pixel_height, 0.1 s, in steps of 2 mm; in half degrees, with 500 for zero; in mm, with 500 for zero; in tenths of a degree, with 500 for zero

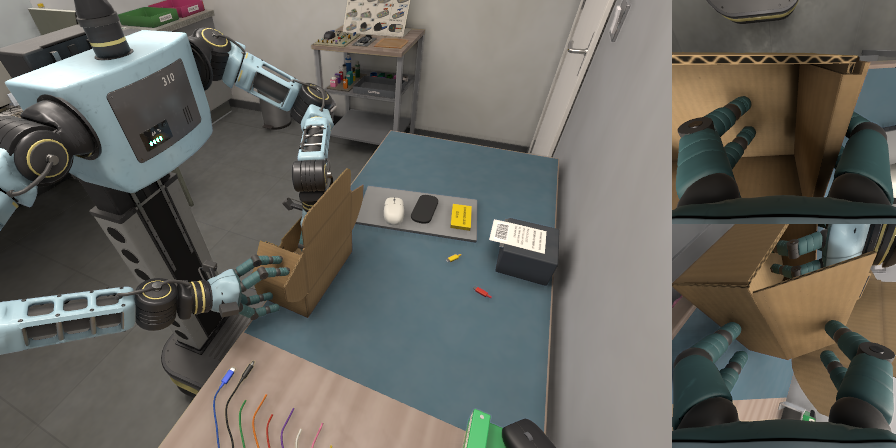R -159 581 462, 81 38 45, 33 -93 18, 84, tips 18 -51 131, 19 49 131, -19 50 131, -19 -50 131. L -70 647 638, 4 100 6, 47 -7 88, 66, tips 18 41 131, 19 -41 131, -19 -40 131, -19 41 131. Base. Camera 1467, -4 67 74, 100 6 0

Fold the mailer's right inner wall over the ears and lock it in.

R276284441496496509497t501502500i500500500m500500500r500500500 L322244407502500499509i500490500m500500501r500500500 B500500500
